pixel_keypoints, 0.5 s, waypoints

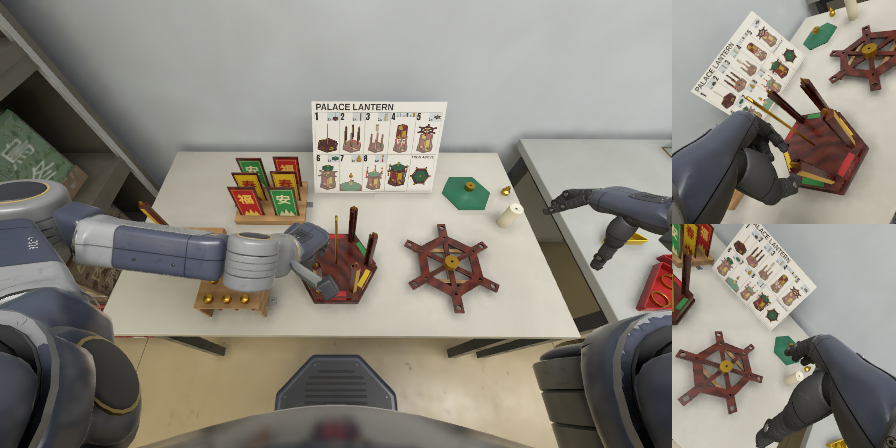R 431 19 482, -1 53 84, -26 -82 51, 96, tips 15 -12 123, 21 106 124, 4 106 125, -13 107 122, -28 104 102. L -45 80 579, 0 53 85, -48 74 -46, 20, tips 15 -23 124, 16 -71 126, 7 -43 74, -10 -41 65, -22 -39 59. Base. Head 0 57. Camera 753, 0 -54 -84

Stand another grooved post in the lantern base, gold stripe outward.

R798452499 L426474432433538439444511449t500500500i500500500m500500500r500500502l500500500 E501499
